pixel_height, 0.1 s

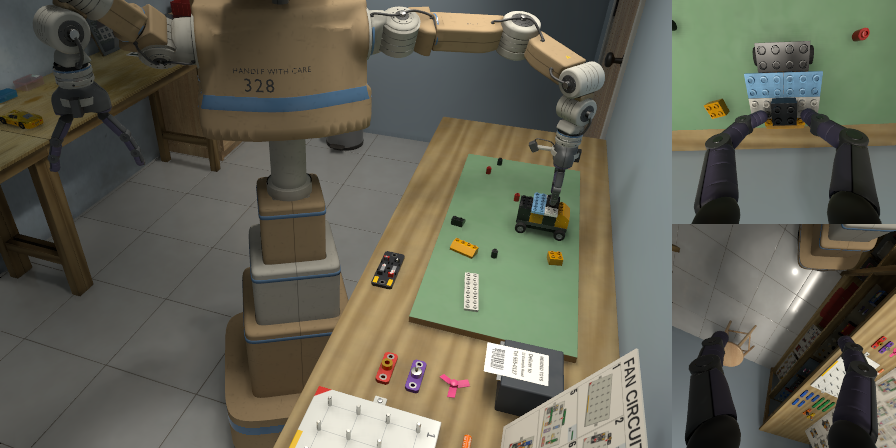R -432 488 908, 0 100 0, 99 0 16, 126, tips 0 -74 146, 0 74 147. L 563 764 1244, 0 100 -1, 35 1 94, 39, tips 0 28 146, 0 -27 146. Base. Camera 892, 0 57 82, 100 0 0

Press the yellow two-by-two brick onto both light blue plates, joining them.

R096160404500500500500 L553188151499498500501t500501500i500500501
